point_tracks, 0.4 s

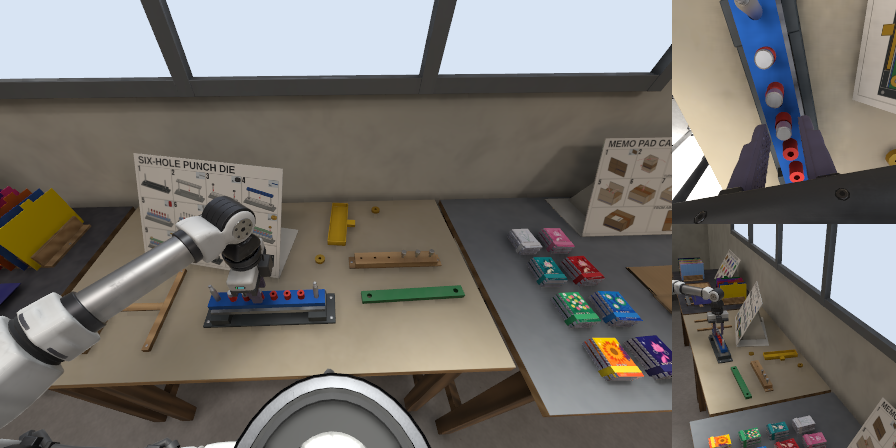R -176 152 576, 0 71 71, -3 -70 71, 28. Base. Camera 611, 0 -71 -71
0: (244.3, 257.5, 0.492)
1: (255.6, 299.6, 0.559)
2: (259.5, 280.6, 0.594)
base: (0.000, 0.000, 0.000)

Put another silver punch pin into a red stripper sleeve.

0: (243.8, 252.3, 0.482)
1: (255.3, 295.8, 0.549)
2: (259.4, 276.7, 0.584)
